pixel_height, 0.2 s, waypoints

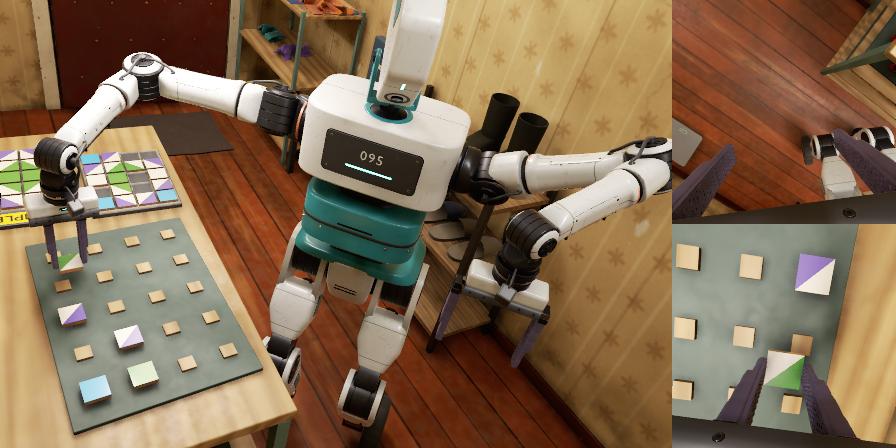R -422 908 945, 0 100 0, -86 -1 -50, 45. L 393 755 698, 0 100 0, -95 0 31, 128. Base. Camera 971, 11 60 79, 98 -17 0

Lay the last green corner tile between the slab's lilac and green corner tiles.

R080241070500501500490 L477344216
